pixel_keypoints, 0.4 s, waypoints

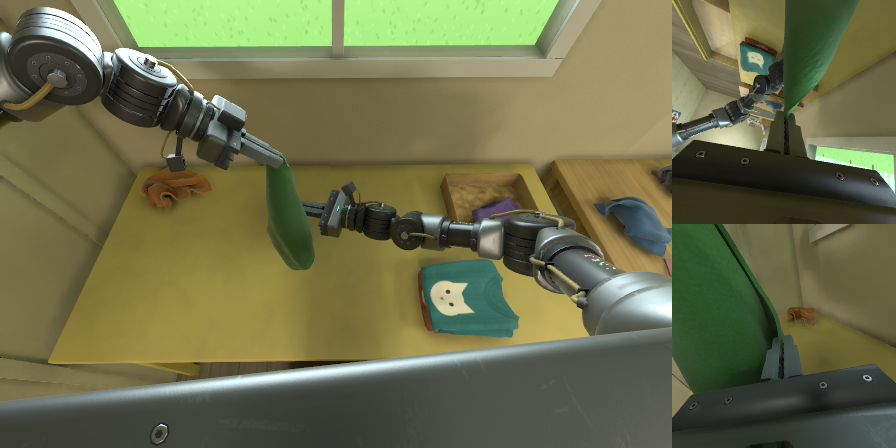R -94 -44 736, -95 -18 24, 29 -81 52, 3. L -109 -116 509, 74 31 60, -15 -79 59, 3. Base. Head -6 57. Camera 1605, 0 -54 -84

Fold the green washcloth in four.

R507486498461477501463471496 L370350500438396497438406503 B500500500 E501500
